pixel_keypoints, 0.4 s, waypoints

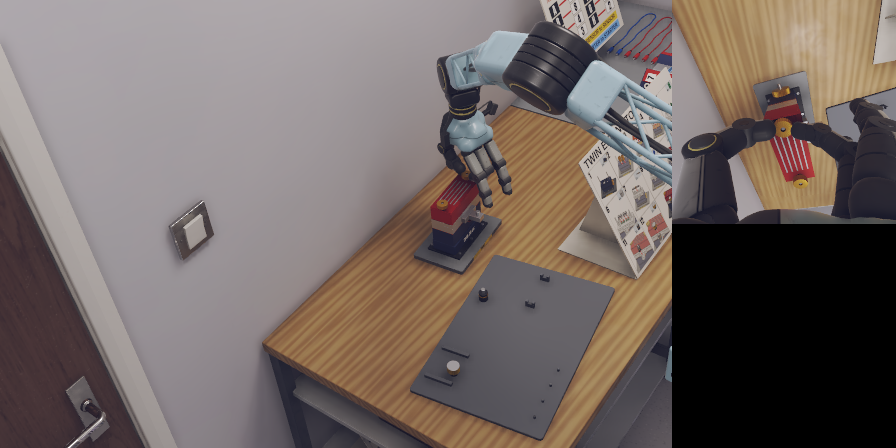R 302 -111 2023, 15 75 65, 60 45 -66, 17, tips 0 -22 157, 30 94 176, 0 18 159, -30 94 176. Camera 1424, -14 -75 -65

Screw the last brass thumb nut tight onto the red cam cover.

R627362499623420500636432498t500499500i500500499m500501500r500500500
